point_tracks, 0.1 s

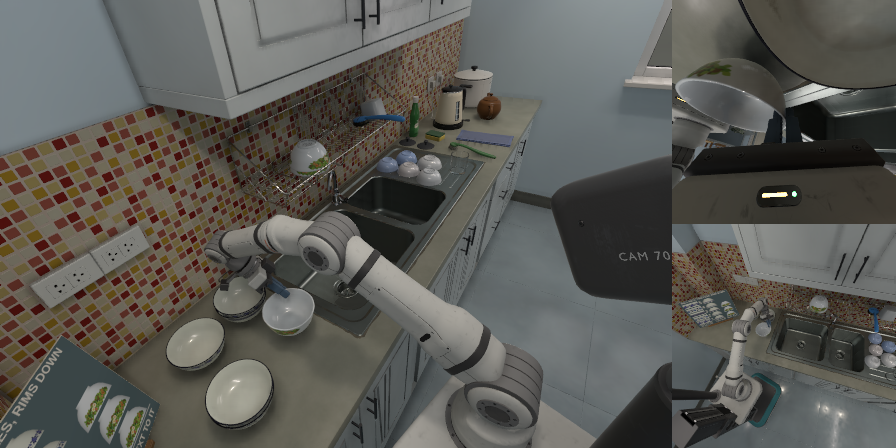R -148 197 977, 66 61 43, -27 -34 90, 5. Base. Camera 1630, -8 -80 -59
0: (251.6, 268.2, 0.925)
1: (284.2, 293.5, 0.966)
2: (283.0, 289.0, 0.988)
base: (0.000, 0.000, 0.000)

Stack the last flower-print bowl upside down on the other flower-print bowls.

0: (250.3, 264.1, 0.916)
1: (283.1, 289.5, 0.958)
2: (282.3, 285.9, 0.976)
